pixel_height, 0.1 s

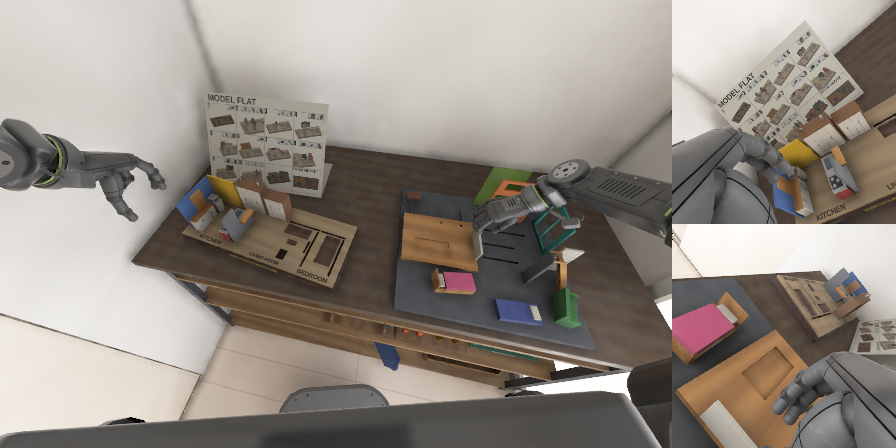R 403 531 390, 1 100 6, -100 1 3, 26, tips 13 20 104, 18 58 105, 4 58 105, -11 59 103, -24 61 92. L -331 312 296, 0 100 -1, -11 -1 -99, 62, tips 13 -2 104, 20 -76 105, 5 -76 105, -8 -34 55, -18 -33 50. Base. Camera 641, 0 79 61, 100 0 0

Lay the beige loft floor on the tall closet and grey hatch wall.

R485230104500499499499t499500500i500500500m500500500l500500500 L144198329500500500499t500499500i500500500m500500500l500500500 B500500500
